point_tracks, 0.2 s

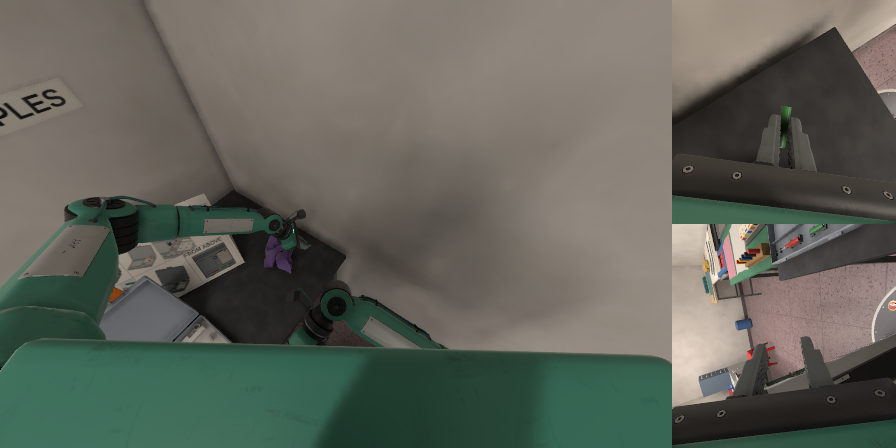R -123 333 508, -60 80 2, 24 15 96, 36. L -124 82 895, 45 44 77, 24 77 -59, 9. Base. Camera 820, 0 -60 -80
0: (311.7, 330.1, 0.505)
1: (273.4, 379.2, 0.481)
2: (285.3, 367.1, 0.535)
10: (284.2, 231.1, 0.802)
11: (304.0, 246.9, 0.886)
12: (302.8, 240.8, 0.903)
base: (0.000, 0.000, 0.000)

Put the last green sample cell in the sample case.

0: (311.6, 330.3, 0.505)
1: (273.3, 379.4, 0.480)
2: (285.2, 367.3, 0.534)
10: (278.1, 229.4, 0.764)
11: (298.9, 247.1, 0.845)
12: (298.9, 242.6, 0.857)
